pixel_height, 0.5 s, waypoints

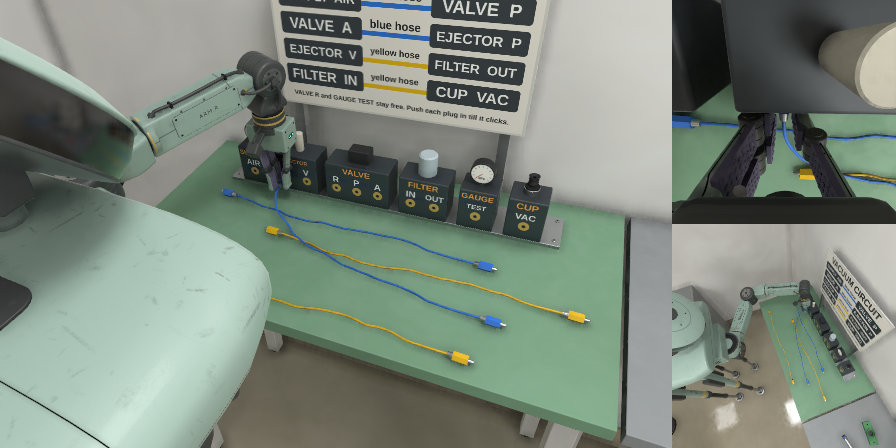R -158 647 920, 1 100 6, 92 1 -39, 14. Base. Camera 699, -4 65 76, 100 6 0

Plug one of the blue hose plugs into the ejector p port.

R280179052499501500514 B500500500
